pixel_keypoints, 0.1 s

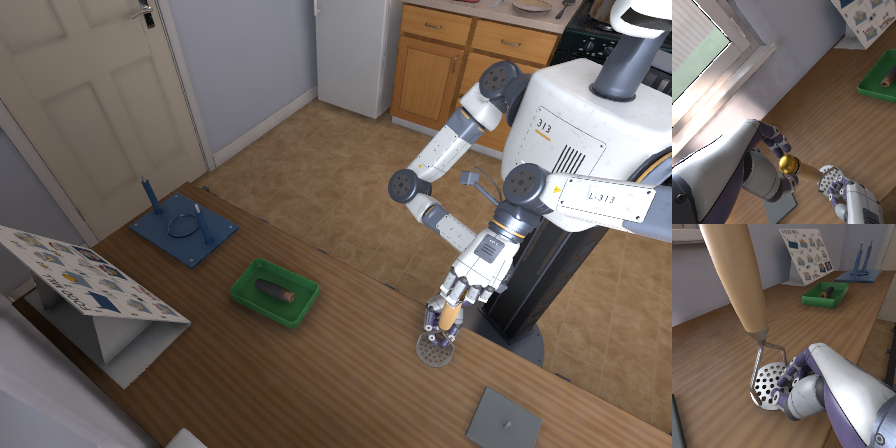R 244 277 895, -13 99 7, -98 -14 12, 0, tips 19 36 122, 17 55 122, 7 43 73, -10 41 64, -21 39 58. L 231 122 707, -1 68 73, 72 -51 48, 33, tips 15 -23 124, 24 -71 125, 6 -71 125, -10 -40 66, -21 -39 60. Base. Camera 854, 0 -69 -73

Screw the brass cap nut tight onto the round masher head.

R608602507606677508594673509t496494502i498509503m500500499l500500500 L639536502622579511620616493t501501500i500499500m500500500r500500500l500500500
